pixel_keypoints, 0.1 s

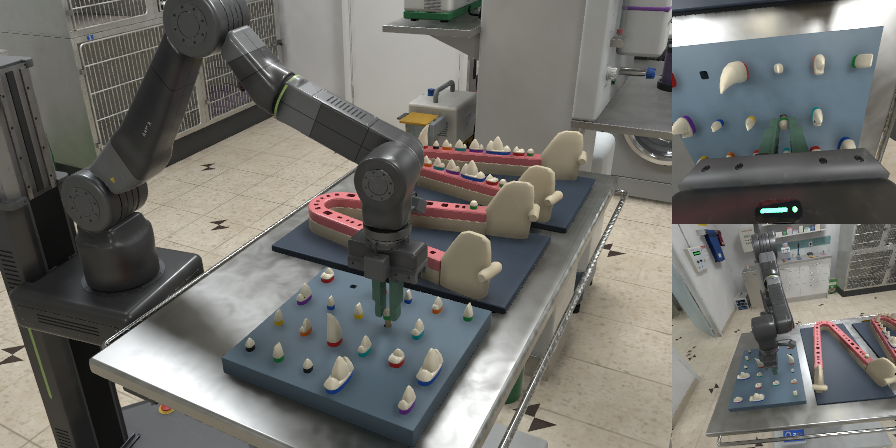R 80 132 1002, 4 89 45, 86 20 -47, 14. Base. Camera 1494, -5 -89 -45

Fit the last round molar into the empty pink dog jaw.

R552499495546601491558605499
